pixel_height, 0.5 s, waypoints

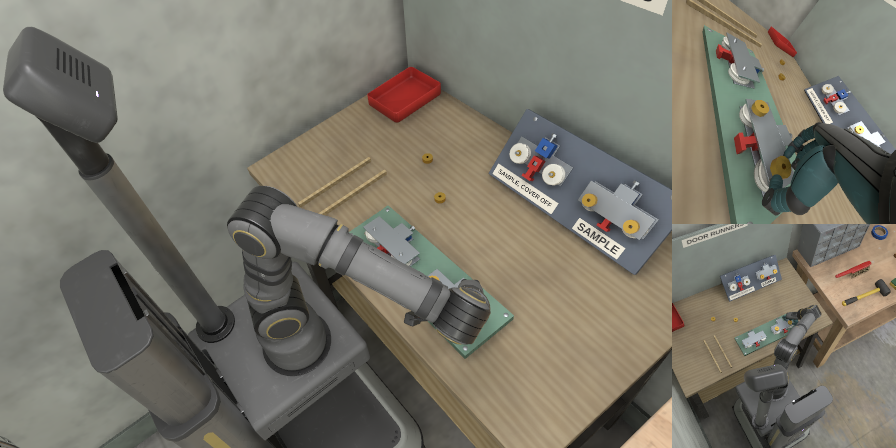R 87 850 449, 0 100 -1, 37 1 93, 16, tips 14 20 91, 14 59 92, 6 37 62. Base. Camera 891, -13 77 62, 99 17 0

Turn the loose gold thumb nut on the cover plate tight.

R465313041501392500501t500500500i500500500m500500500 B500500500
